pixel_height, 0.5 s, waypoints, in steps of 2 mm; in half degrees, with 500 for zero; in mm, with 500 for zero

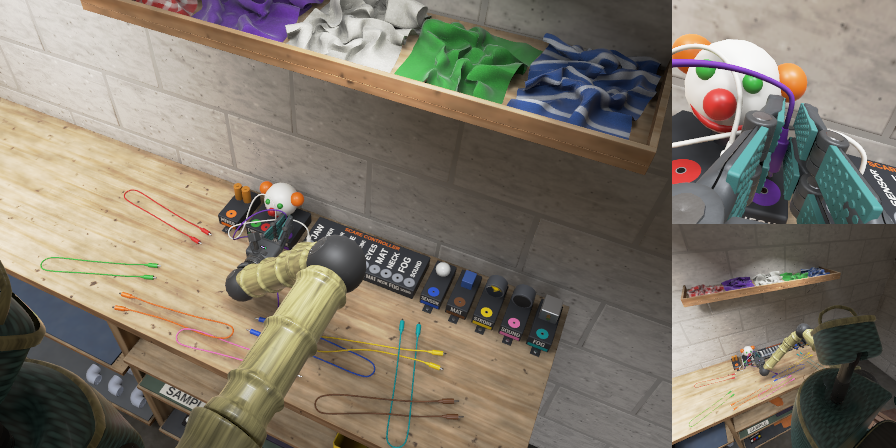R -148 1312 1165, 43 0 90, 90 1 -43, 11. Camera 2249, 0 75 66, 100 0 0

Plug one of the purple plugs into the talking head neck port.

R284228458500500500489
